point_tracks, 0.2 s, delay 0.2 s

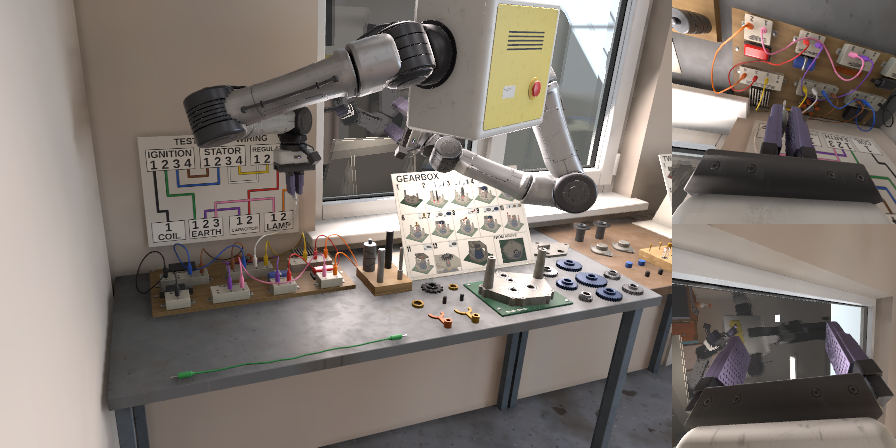R 159 -289 1435, -73 -63 26, 12 -49 -86, 94. L -105 -90 1366, 0 96 28, -93 11 -36, 9. Base. Camera 1411, 3 -94 -35
0: (428.8, 141.9, 1.405)
1: (389.7, 129.2, 1.485)
2: (398.8, 101.0, 1.386)
10: (292.8, 141.0, 1.332)
11: (288.5, 188.5, 1.361)
12: (299.2, 187.5, 1.371)
base: (0.000, 0.000, 0.000)

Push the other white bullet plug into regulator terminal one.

0: (428.9, 141.9, 1.405)
1: (389.8, 129.2, 1.485)
2: (398.8, 101.0, 1.386)
10: (289.3, 151.6, 1.352)
11: (282.6, 192.1, 1.417)
12: (290.1, 191.5, 1.423)
